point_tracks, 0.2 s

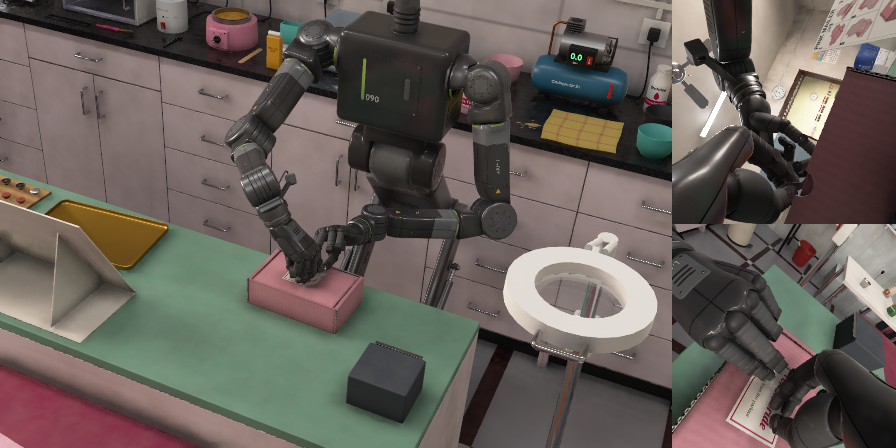R -84 110 1890, -14 81 57, 88 36 -30, 2, tips 15 38 124, 23 54 124, 6 55 124, -10 40 66, -22 39 59. L -32 98 1907, -25 81 -54, 60 56 57, 0, tips 16 -42 123, 23 -53 126, 7 -54 125, -10 -43 56, -22 -42 51. Camera 2005, 5 -84 -54
0: (303.1, 229.1, 1.822)
1: (292.3, 271.6, 1.894)
2: (300.9, 275.3, 1.887)
3: (0.015, 0.038, 0.124)
4: (0.023, 0.054, 0.124)
5: (0.006, 0.055, 0.124)
6: (-0.010, 0.040, 0.066)
7: (-0.022, 0.039, 0.059)
10: (333.8, 223.5, 1.971)
11: (323.1, 270.1, 1.913)
12: (317.6, 265.2, 1.901)
13: (0.016, -0.042, 0.123)
14: (0.023, -0.053, 0.126)
15: (0.007, -0.054, 0.125)
16: (-0.010, -0.043, 0.056)
17: (-0.022, -0.042, 0.051)

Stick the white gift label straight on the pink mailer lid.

0: (302.5, 230.8, 1.824)
1: (290.9, 272.6, 1.897)
2: (300.8, 277.0, 1.889)
3: (0.015, 0.038, 0.125)
4: (0.024, 0.059, 0.126)
5: (0.007, 0.058, 0.126)
7: (-0.021, 0.039, 0.058)
10: (333.8, 223.2, 1.970)
11: (323.1, 269.8, 1.912)
12: (317.6, 265.0, 1.900)
13: (0.016, -0.046, 0.122)
14: (0.023, -0.051, 0.125)
15: (0.006, -0.052, 0.124)
17: (-0.021, -0.041, 0.052)
